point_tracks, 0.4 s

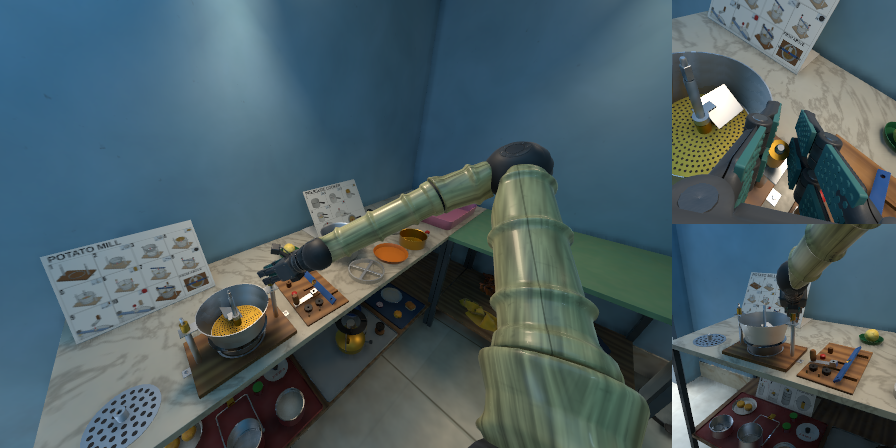R -220 164 728, -75 36 55, 41 -41 82, 18. Camera 675, 0 -90 -45
0: (290.9, 263.7, 0.661)
1: (263.3, 276.9, 0.712)
2: (271.0, 270.0, 0.743)

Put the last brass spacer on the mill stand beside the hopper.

0: (290.9, 266.5, 0.666)
1: (265.3, 277.7, 0.724)
2: (269.4, 274.0, 0.740)
